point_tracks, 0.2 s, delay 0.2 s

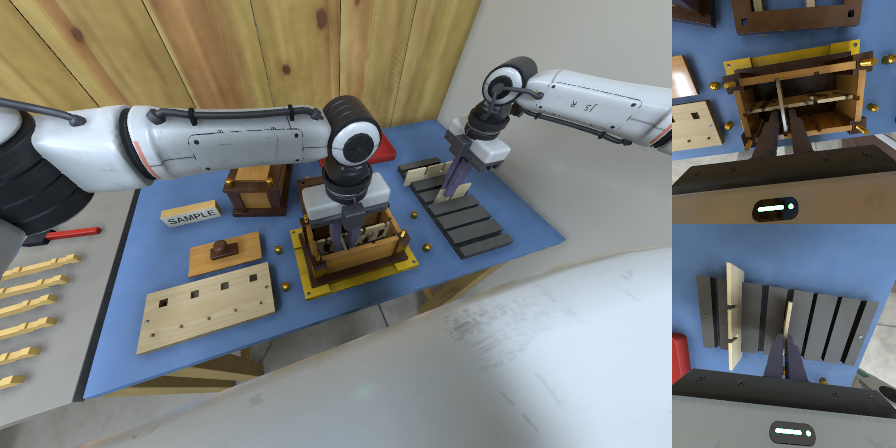R 293 -89 588, 0 59 81, 29 77 -56, 5. L 17 45 470, 1 59 81, 95 -24 17, 20. Base. Head -19 54. Camera 1340, 0 -59 -81
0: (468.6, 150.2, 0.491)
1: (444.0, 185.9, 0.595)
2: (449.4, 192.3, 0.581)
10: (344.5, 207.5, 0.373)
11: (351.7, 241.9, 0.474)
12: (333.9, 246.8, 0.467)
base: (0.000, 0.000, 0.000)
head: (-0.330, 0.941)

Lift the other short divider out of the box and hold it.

0: (468.6, 150.1, 0.491)
1: (444.4, 186.4, 0.594)
2: (448.9, 191.6, 0.583)
10: (344.6, 207.5, 0.373)
11: (347.5, 243.1, 0.472)
12: (338.4, 245.6, 0.468)
